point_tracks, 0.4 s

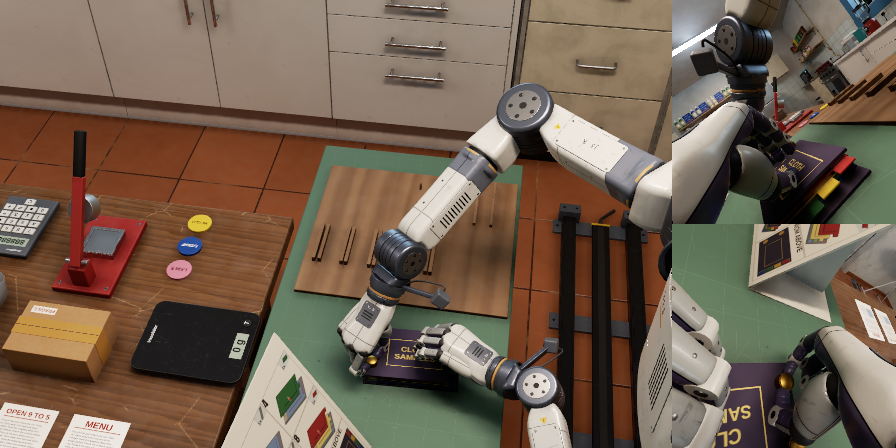R 62 254 1557, 4 70 71, -66 55 -51, 6, tips 17 32 106, 19 61 108, 7 45 63, -10 42 56, -22 41 51. L 175 224 1544, -53 22 82, 59 79 17, 14, tips 15 -33 124, 21 -62 126, 4 -62 125, -12 -63 122, -28 -65 109. Base. Camera 1304, -4 -71 -71
0: (368.1, 322.0, 1.472)
1: (373.7, 358.9, 1.564)
2: (364.5, 368.1, 1.550)
3: (0.017, 0.032, 0.106)
4: (0.019, 0.061, 0.108)
5: (0.007, 0.045, 0.063)
6: (-0.010, 0.042, 0.056)
7: (-0.022, 0.041, 0.051)
10: (477.3, 341.1, 1.446)
11: (438.0, 355.3, 1.547)
12: (427.2, 340.8, 1.541)
13: (0.015, -0.033, 0.124)
14: (0.021, -0.062, 0.126)
15: (0.004, -0.062, 0.125)
16: (-0.012, -0.063, 0.122)
17: (-0.028, -0.065, 0.109)
base: (0.000, 0.000, 0.000)

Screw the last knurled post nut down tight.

0: (367.8, 322.0, 1.473)
1: (373.3, 360.9, 1.562)
2: (364.1, 365.9, 1.555)
3: (0.018, 0.040, 0.103)
4: (0.020, 0.052, 0.103)
5: (0.007, 0.044, 0.063)
7: (-0.021, 0.041, 0.051)
10: (475.3, 344.8, 1.454)
11: (441.1, 365.7, 1.557)
12: (421.3, 339.4, 1.547)
13: (0.013, -0.005, 0.126)
14: (0.021, -0.063, 0.126)
16: (-0.012, -0.064, 0.122)
